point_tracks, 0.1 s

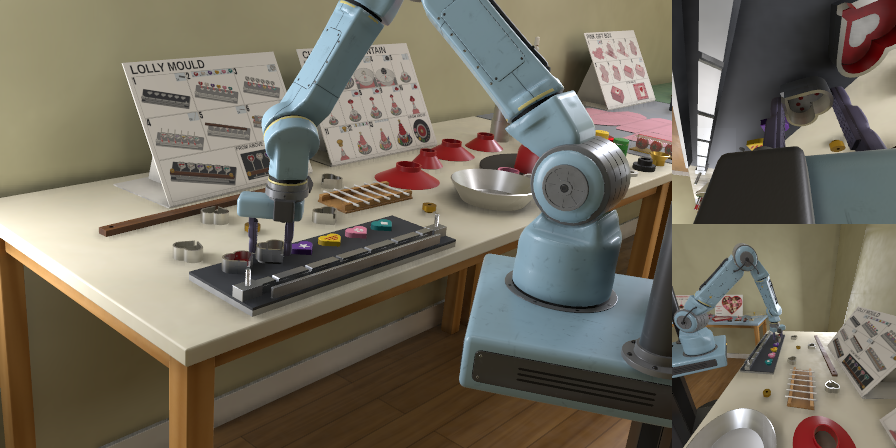R -86 39 1294, -7 94 34, -100 -9 3, 46. Base. Camera 1303, 7 -94 -34
0: (286.9, 176.9, 1.254)
1: (302.8, 248.0, 1.293)
2: (263.5, 244.5, 1.295)
base: (0.000, 0.000, 0.000)

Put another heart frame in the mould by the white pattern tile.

0: (286.8, 179.3, 1.255)
1: (300.4, 250.1, 1.295)
2: (265.6, 246.9, 1.297)
